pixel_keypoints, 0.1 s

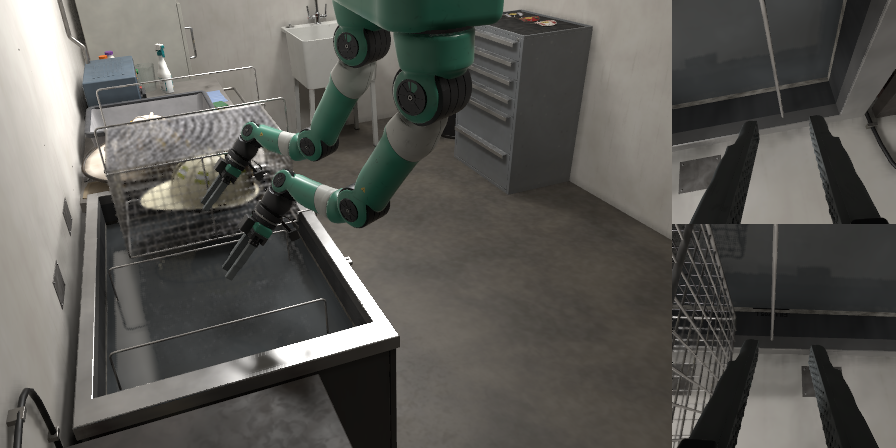R -372 -59 1671, -59 79 13, 33 39 -86, 40. L -249 107 1359, -58 81 11, 32 35 -88, 40. Base. Camera 1686, -6 -87 -49

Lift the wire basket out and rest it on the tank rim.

R395430508370475507373486508 L423519509 B500500500
